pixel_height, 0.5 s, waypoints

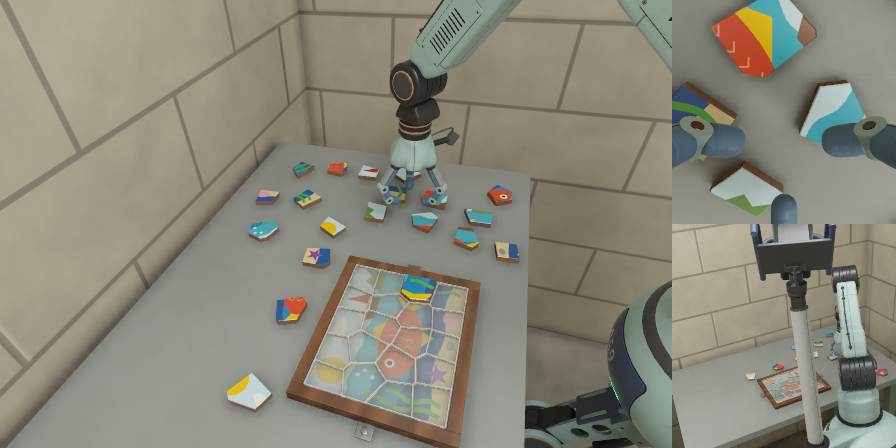R 126 532 718, 0 100 1, -10 1 -99, 53, tips 0 -35 136, 30 17 136, -30 17 136. Base. Camera 580, -3 64 77, 100 5 0

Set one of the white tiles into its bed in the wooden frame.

R405166029501504500499t500501500i500500500m500500500
